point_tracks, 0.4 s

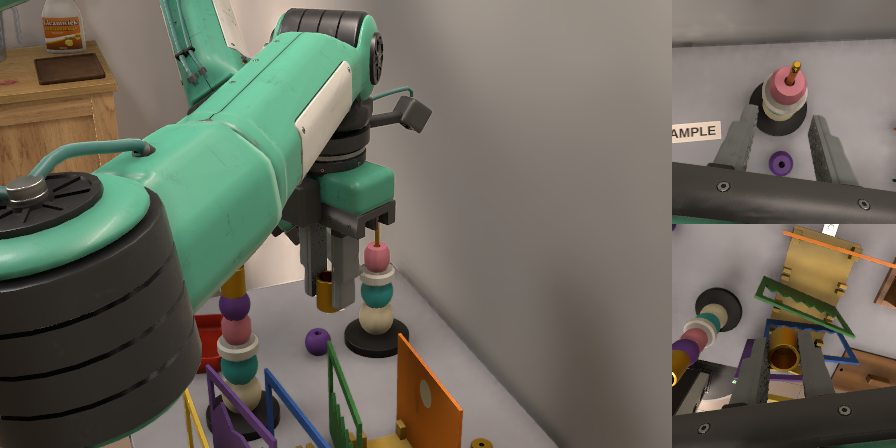R -6 56 781, 1 90 43, 72 29 -63, 23. L 13 37 1003, 59 69 42, 12 44 -89, 43. Camera 590, -2 -90 -44
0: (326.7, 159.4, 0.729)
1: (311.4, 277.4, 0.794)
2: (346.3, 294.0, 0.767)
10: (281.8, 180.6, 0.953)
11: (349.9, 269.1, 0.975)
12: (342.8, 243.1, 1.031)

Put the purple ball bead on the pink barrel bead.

0: (327.0, 159.4, 0.729)
1: (320.7, 281.7, 0.787)
2: (337.2, 289.5, 0.774)
10: (241.0, 223.3, 0.957)
11: (309.5, 310.7, 0.979)
12: (304.6, 282.5, 1.035)
